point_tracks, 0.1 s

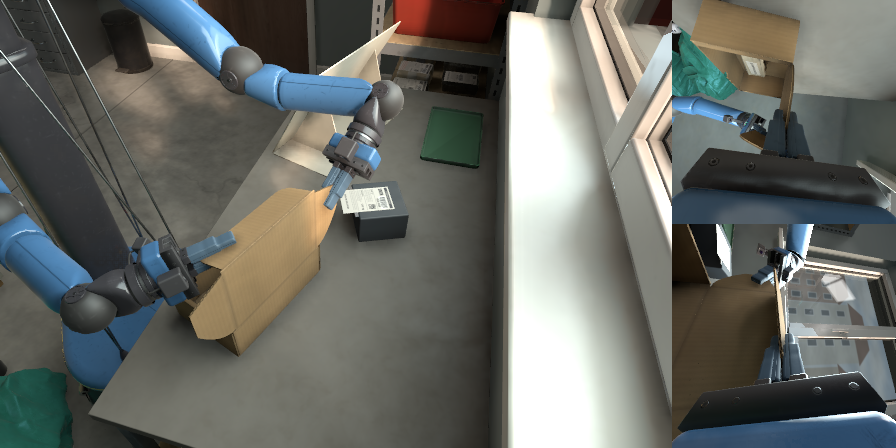R -170 32 701, 89 -42 19, -26 -80 -54, 6. L -17 -45 832, -49 87 -8, 81 43 -40, 6. Base. Camera 738, 0 -71 -71
0: (155.2, 276.4, 0.678)
1: (231.4, 249.3, 0.708)
2: (224.8, 236.4, 0.694)
10: (357.0, 145.1, 0.842)
11: (331.5, 202.2, 0.827)
12: (320.3, 196.6, 0.837)
base: (0.000, 0.000, 0.000)

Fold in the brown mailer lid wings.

0: (161.2, 284.7, 0.687)
1: (233.5, 251.7, 0.709)
2: (227.2, 241.5, 0.700)
10: (357.1, 145.2, 0.842)
11: (330.1, 201.5, 0.828)
12: (321.6, 197.1, 0.836)
